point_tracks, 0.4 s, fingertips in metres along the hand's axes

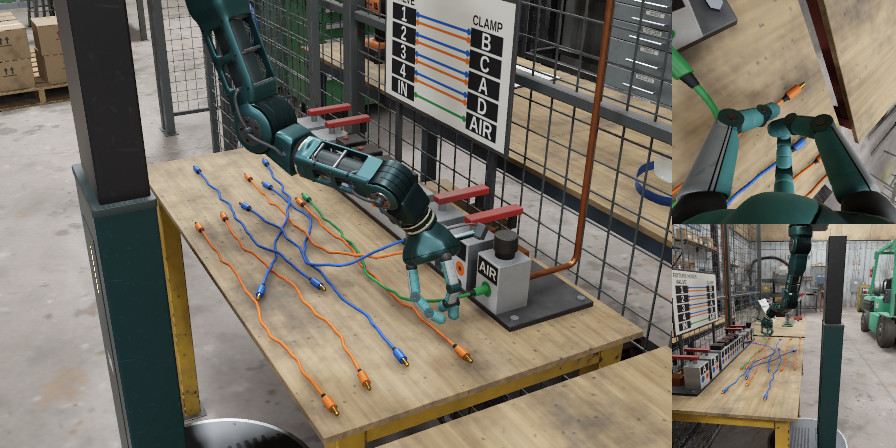R 191 151 1343, 26 96 -6, -57 10 -82, 10, tips 0 -15 152, -10 -6 133, -12 7 152. Base. Camera 1605, -2 -90 -44
0: (428.4, 244.0, 1.351)
1: (451.5, 310.3, 1.356)
2: (443.4, 313.8, 1.331)
3 thumb: (0.000, -0.015, 0.152)
4 index: (-0.010, -0.006, 0.133)
5 middle: (-0.012, 0.007, 0.152)
base: (0.000, 0.000, 0.000)

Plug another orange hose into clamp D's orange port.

0: (429.2, 249.2, 1.353)
1: (452.1, 315.8, 1.356)
2: (443.3, 319.1, 1.332)
3 thumb: (0.000, -0.014, 0.152)
4 index: (-0.009, -0.005, 0.134)
5 middle: (-0.013, 0.007, 0.153)
